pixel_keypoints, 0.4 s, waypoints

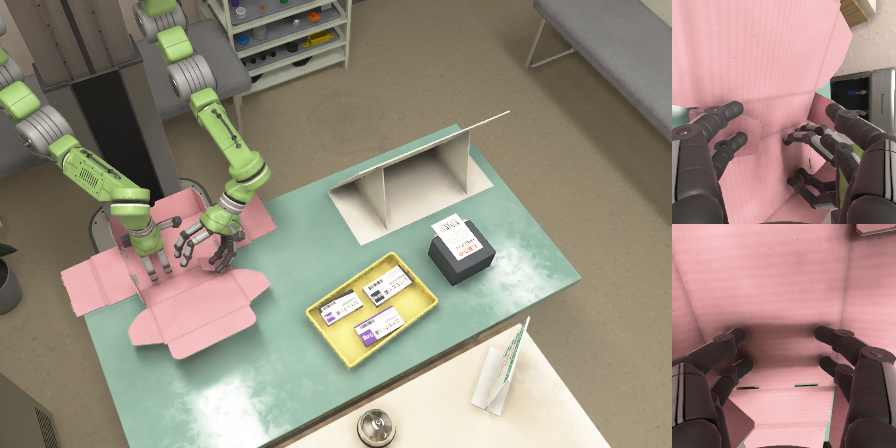R -450 87 1582, -3 53 85, 44 77 -46, 67, tips 18 -45 146, 18 38 146, -18 47 146, -18 -43 146. L -323 87 1505, -51 82 25, -67 -19 -72, 82, tips 19 49 147, 18 -49 147, -18 -48 147, -18 49 147. Base. Camera 2266, 3 -53 -85

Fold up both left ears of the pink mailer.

R309518509313529510326578508t500499500i500516501m500488501r500505501 L405470502359525489398540504t500511500i500489500m500483499r500512500 B500500500
